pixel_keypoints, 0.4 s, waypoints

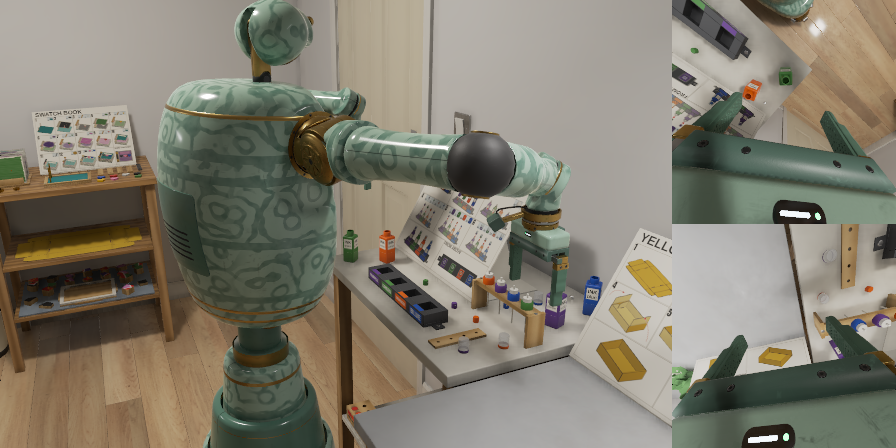R 371 115 1161, 3 94 34, -35 -31 89, 110. L 40 -117 1708, 3 95 32, -74 -20 65, 110. Base. Camera 691, -3 -94 -33

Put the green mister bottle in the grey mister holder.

R698564524715673524673627522 L514417516497473515533485517 B500500500
